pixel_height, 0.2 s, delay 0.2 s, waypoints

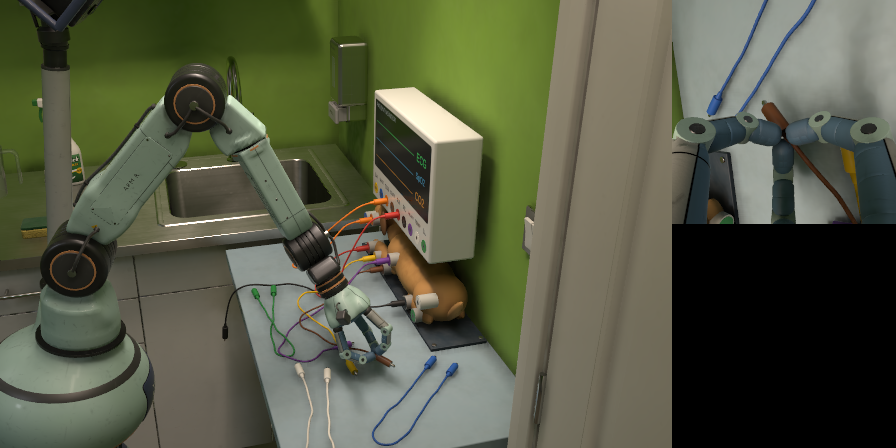R 75 843 1187, 53 79 -30, -70 61 37, 5, tips 0 -11 132, 10 5 132, -9 4 132. Camera 887, 0 43 90, 100 1 0

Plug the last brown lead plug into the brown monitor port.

R376355044500500500495t500500499i496499497m503499497
